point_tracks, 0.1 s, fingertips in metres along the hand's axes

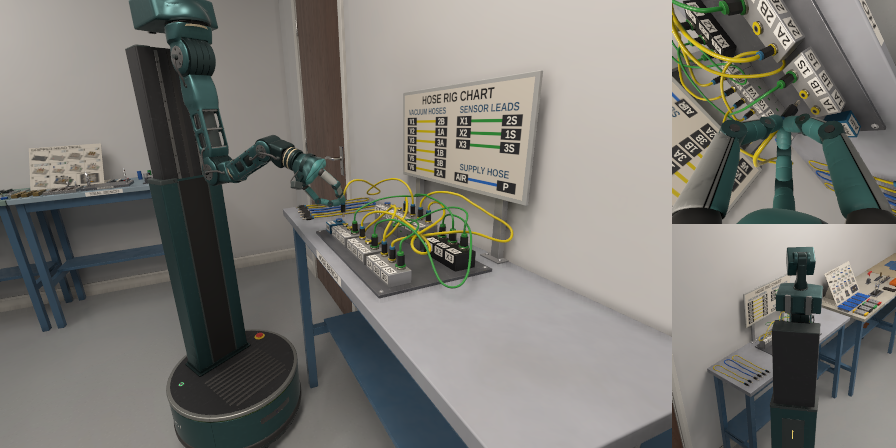R 9 -68 954, 71 66 25, -44 14 88, 2, tips 0 -10 151, 6 4 150, -9 5 151. Base. Camera 1230, -6 -95 -30
0: (306.8, 168.3, 0.924)
1: (340.1, 197.7, 0.944)
2: (336.5, 199.3, 0.963)
3 thumb: (0.000, -0.010, 0.151)
4 index: (0.006, 0.004, 0.150)
5 middle: (-0.009, 0.005, 0.151)
base: (0.000, 0.000, 0.000)

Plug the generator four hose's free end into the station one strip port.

0: (312.3, 174.6, 0.932)
1: (345.2, 203.5, 0.953)
2: (341.9, 204.9, 0.971)
3 thumb: (0.000, -0.007, 0.149)
4 index: (0.006, 0.003, 0.149)
5 middle: (-0.004, 0.003, 0.148)
